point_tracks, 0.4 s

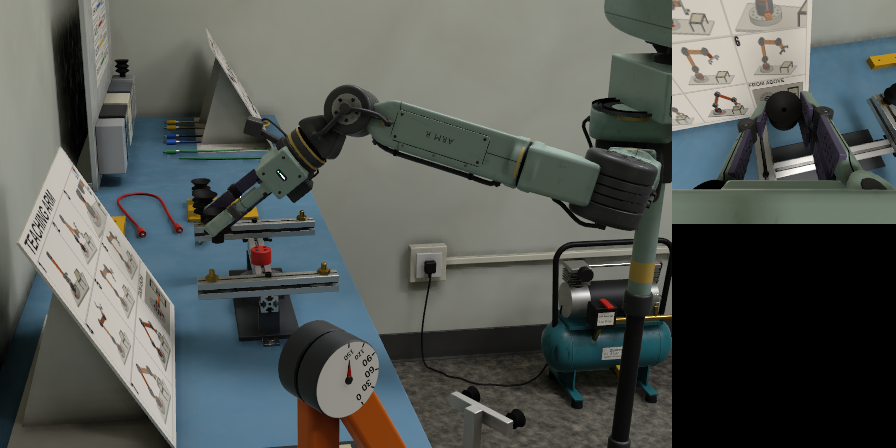R -165 -8 1383, -77 60 23, 3 -31 95, 38. Base. Camera 1452, 1 -95 -32
0: (283.0, 166.4, 1.356)
1: (216.4, 224.1, 1.356)
2: (222.5, 211.5, 1.411)
base: (0.000, 0.000, 0.000)

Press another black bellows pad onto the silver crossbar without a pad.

0: (277.9, 182.2, 1.326)
1: (210.5, 240.7, 1.326)
2: (214.0, 229.8, 1.371)
